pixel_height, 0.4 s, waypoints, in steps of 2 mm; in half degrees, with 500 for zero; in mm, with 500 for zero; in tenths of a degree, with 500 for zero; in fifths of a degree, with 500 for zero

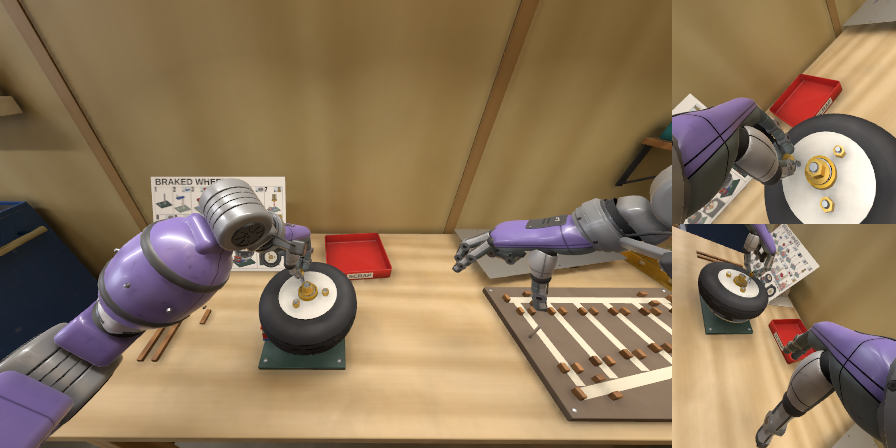R 266 289 252, 0 100 0, -71 0 71, 96, tips 15 -12 123, 23 106 124, 6 106 125, -10 40 66. L -77 344 333, 0 100 0, -31 0 -95, 6, tips 16 -38 123, 23 -60 125, 6 -57 124, -10 -43 56. Base. Head 0 34. Camera 1359, 0 57 83, 100 0 0

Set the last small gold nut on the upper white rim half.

R495281535t500500500i500500500m501500500r500500500 L299272503500508500494t499495498i500503499m500501500r500500500 B500500500
